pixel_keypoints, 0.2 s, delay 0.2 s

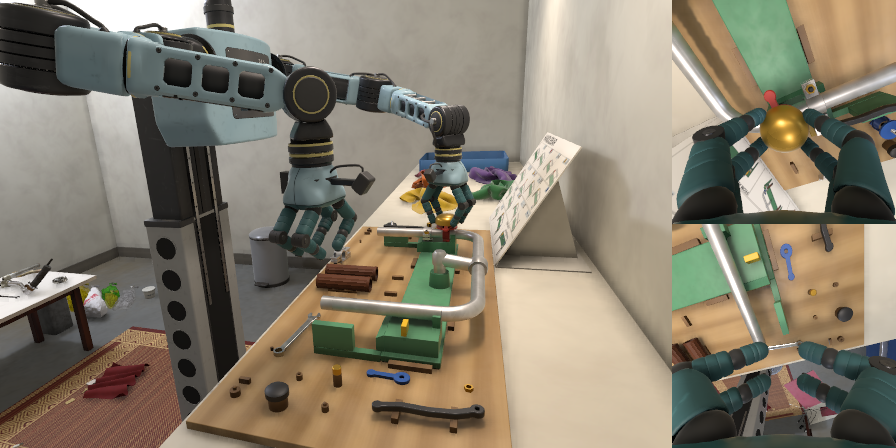R -24 49 589, 6 96 26, -55 25 -79, 25, tips 19 -21 109, 19 20 109, -19 20 109, -19 -21 109. L 259 -14 971, 6 96 27, -73 -14 67, 36, tips 19 26 130, 19 -26 131, -19 -25 131, -19 26 131. Base. Camera 364, -6 -96 -26

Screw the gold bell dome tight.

R476425500t500500500i500500500m500501500r500500500 L610413499597487502622492496t500505500i500495500m500495500r500505500 B500500500
